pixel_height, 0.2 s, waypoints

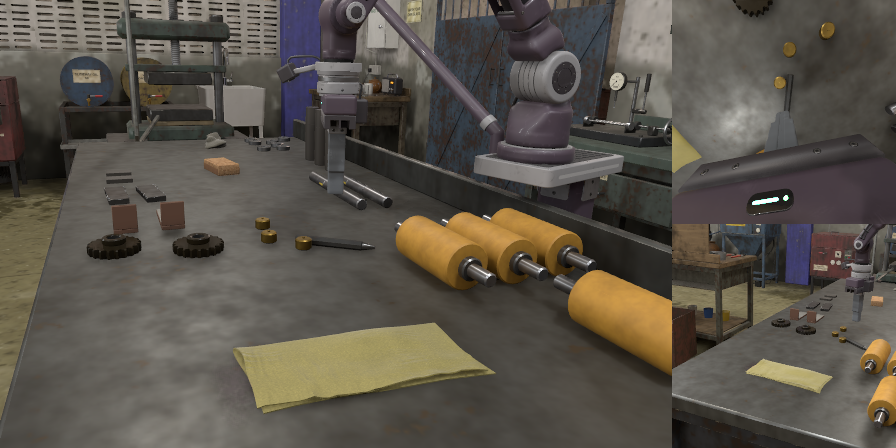R 4 194 863, 0 100 0, -7 0 100, 0. Camera 301, 1 29 96, 100 -2 0

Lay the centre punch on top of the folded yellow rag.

R334193093500508500540
